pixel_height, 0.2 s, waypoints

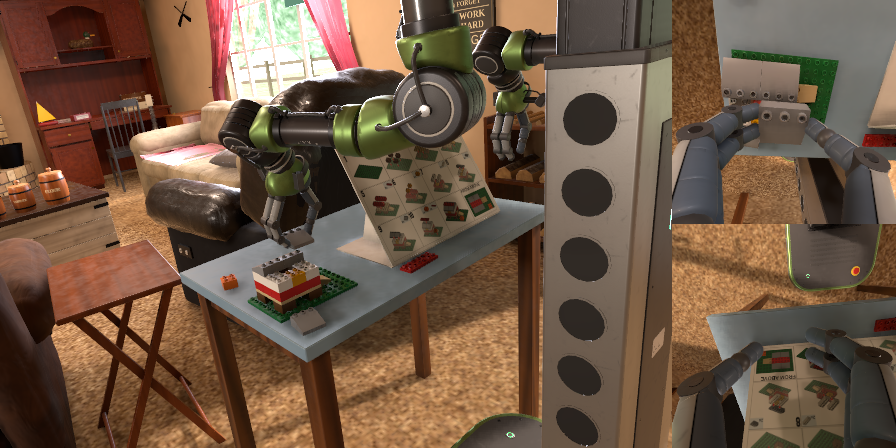R 378 265 1123, 0 100 0, -76 0 -65, 42, tips 0 -30 145, 12 30 146, -12 29 147. L -121 324 903, -4 100 8, 78 -2 63, 41, tips 0 28 144, 12 -30 146, -12 -30 146. Base. Camera 462, -4 33 94, 99 13 0

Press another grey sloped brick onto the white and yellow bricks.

R512149197500500499499t500501499i500499501m500500500 L278247128499500500486t500469489i500529489m500528491 B500500500
